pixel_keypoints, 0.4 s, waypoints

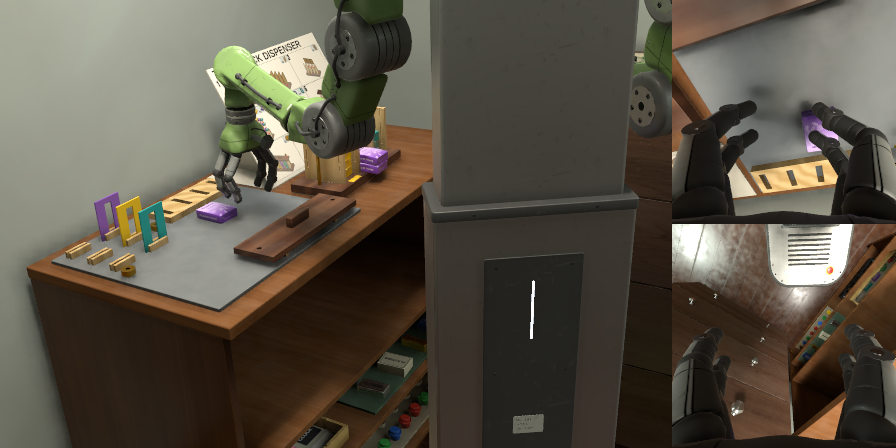R 403 -135 1515, 7 91 41, -100 7 0, 126, tips 18 -74 147, 18 74 147, -18 74 147, -18 -74 147. L -182 -73 1679, 4 89 45, -75 33 -58, 59, tips 18 38 147, 18 -38 147, -18 -38 147, -18 38 147. Base. Camera 672, -7 -91 -41

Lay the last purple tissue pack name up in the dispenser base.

R716297500752387500675395500 L381380494374472489400453496t500500500i500500500m500499500r500501500 B500500500
